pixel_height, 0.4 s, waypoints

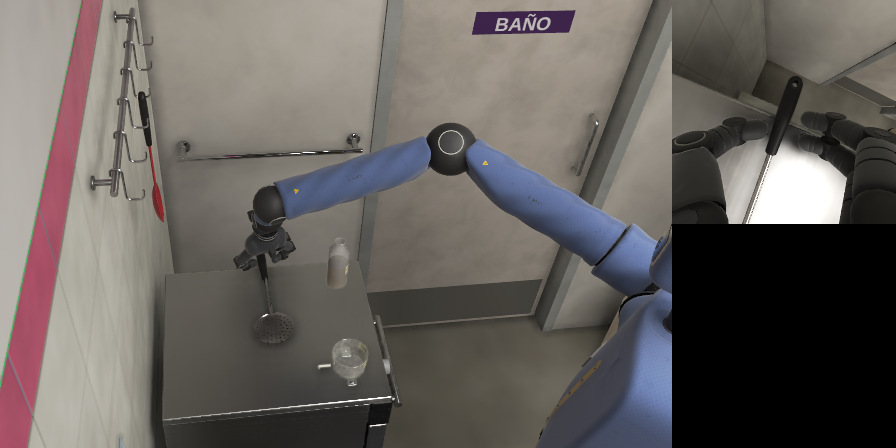R -114 1439 1394, -8 93 35, 87 -11 47, 36, tips 0 -30 159, 15 29 161, -15 29 160. Camera 1473, 4 68 73, 100 -6 0

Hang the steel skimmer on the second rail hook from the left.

R260264017500501500500t500500500i500500500m500500500
